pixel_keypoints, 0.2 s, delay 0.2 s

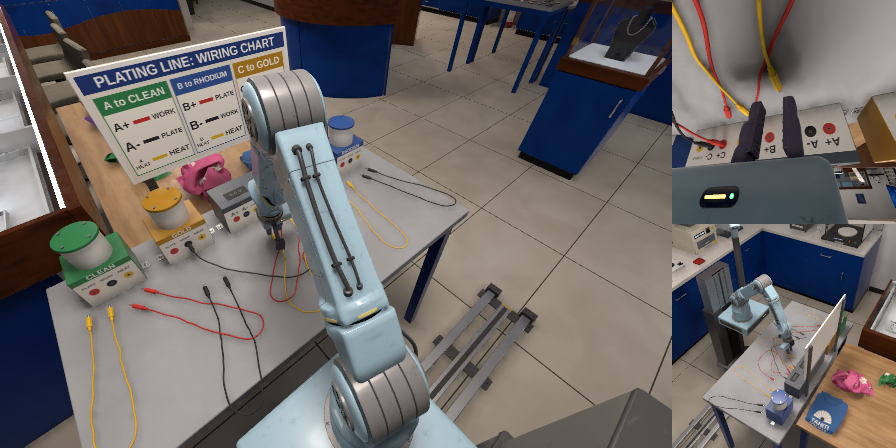R -191 18 883, -16 50 85, -81 42 -40, 22. Base. Camera 714, 0 -69 -73

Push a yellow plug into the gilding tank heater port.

R433478508441505507428514507 B500500500
